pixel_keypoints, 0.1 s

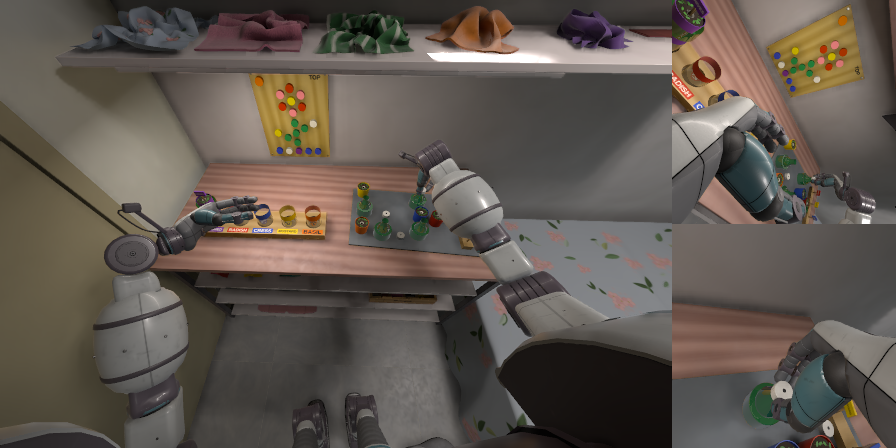R 354 -143 914, -1 60 80, 69 -57 44, 20, tips 22 39 152, 33 80 154, 9 79 153. L -231 -38 593, 97 -18 14, 20 37 -91, 79, tips 22 -8 153, 33 -108 155, 9 -108 154. Base. Head -8 53. Camera 745, 0 -61 -80

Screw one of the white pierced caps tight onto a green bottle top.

R595411504582448510587446497t503520493i498488496m500492497 L365489501409488494415468507t500500500i500500500m500500500 B500500500
